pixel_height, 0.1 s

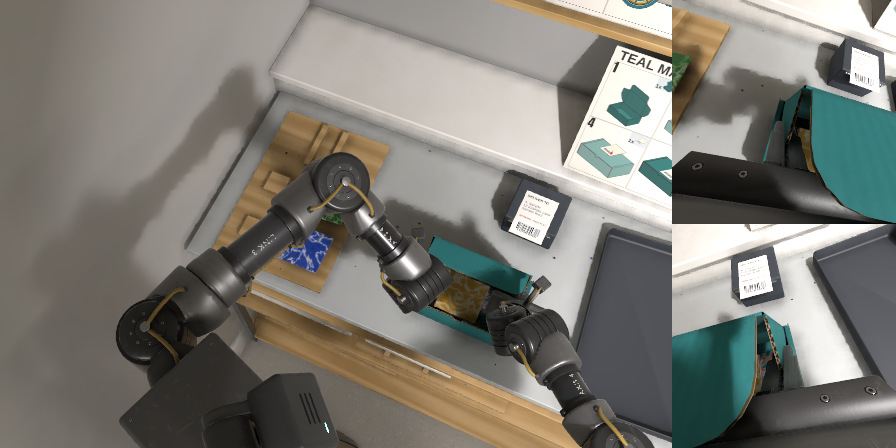R 305 1444 513, 29 77 57, 88 1 -47, 2. L 120 1444 601, 26 77 59, 92 -2 -38, 2. Base. Camera 1574, -5 90 43, 100 5 0

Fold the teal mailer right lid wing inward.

R517301118515502495498 L426265117515497493498 B500500500
